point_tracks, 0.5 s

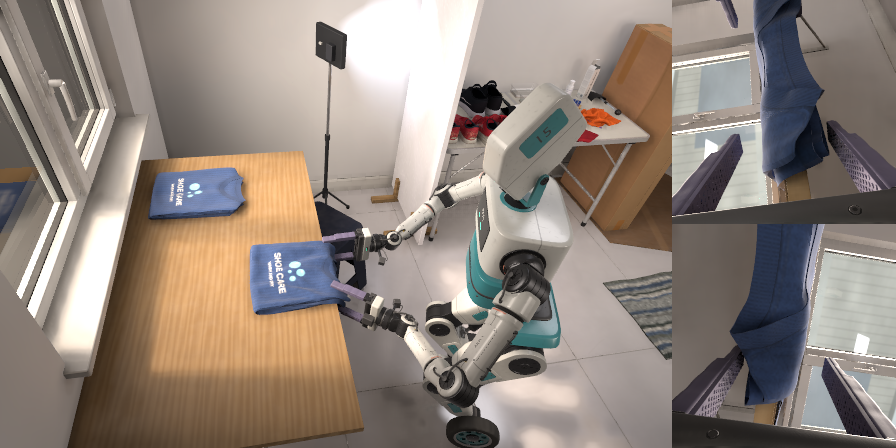R -39 93 1648, -97 12 -20, 5 -73 -68, 90. L -5 238 1503, -89 -35 31, -5 73 68, 99. Base. Camera 1951, 5 -73 -68
0: (356.0, 244.4, 1.671)
1: (323.8, 258.6, 1.685)
2: (324.9, 237.9, 1.610)
10: (366.1, 308.8, 1.466)
11: (332.6, 305.1, 1.543)
12: (334.4, 282.8, 1.463)
base: (0.000, 0.000, 0.000)

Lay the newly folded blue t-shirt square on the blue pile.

0: (359.4, 242.8, 1.669)
1: (327.4, 254.5, 1.673)
2: (328.2, 239.1, 1.618)
10: (371.7, 306.8, 1.459)
11: (338.1, 299.8, 1.524)
12: (339.5, 284.4, 1.469)
